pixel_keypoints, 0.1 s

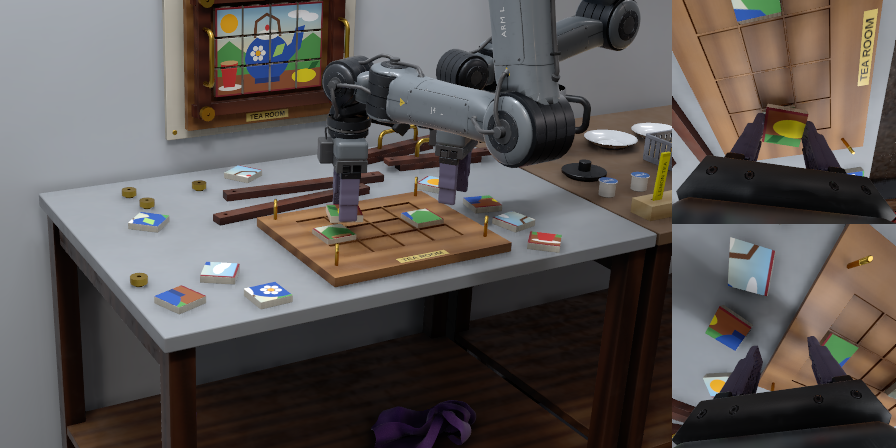R 203 -58 1940, -3 93 37, -38 33 -86, 64. L 14 -28 1803, -4 93 37, 15 37 -92, 52. Base. Camera 707, 3 -93 -37

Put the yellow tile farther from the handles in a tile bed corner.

R627346506624434507617457505 L551366508541481511552462505
